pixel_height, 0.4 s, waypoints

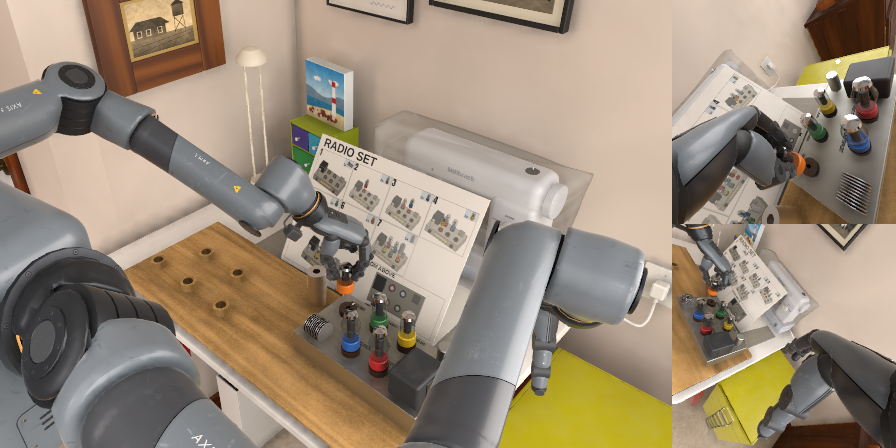R 242 543 531, 0 100 0, 29 0 96, 96, tips 17 -13 122, 29 106 123, 6 107 125, -18 107 121. L 12 711 885, 0 100 1, -98 0 -17, 18, tips 16 -27 123, 25 -61 125, 6 -62 124, -14 -43 56. Camera 874, -1 56 83, 100 1 0

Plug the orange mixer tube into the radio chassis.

R540345330 L349275154500505499485t505470488i499518493m500513494r500500500
